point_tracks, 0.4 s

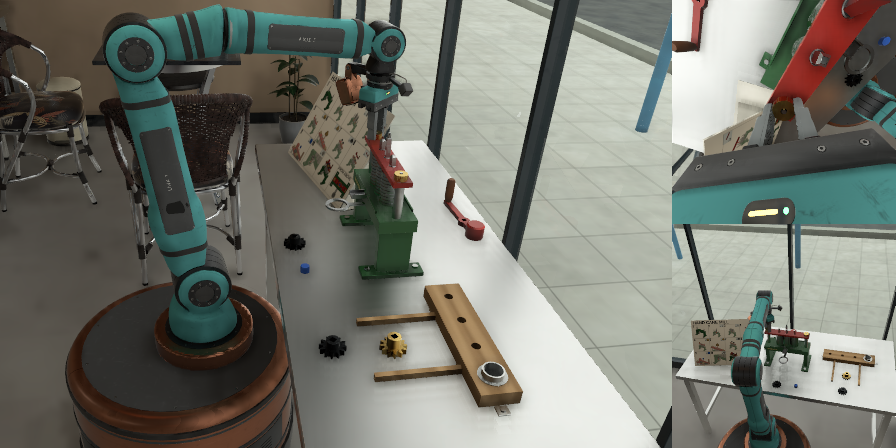R 99 -228 1504, -5 86 50, -58 38 -72, 27. Base. Camera 810, 5 -86 -50
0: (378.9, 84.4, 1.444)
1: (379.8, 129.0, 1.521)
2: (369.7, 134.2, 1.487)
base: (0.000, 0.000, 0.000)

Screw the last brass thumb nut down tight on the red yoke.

0: (379.2, 84.1, 1.444)
1: (382.6, 131.9, 1.503)
2: (367.4, 130.7, 1.505)
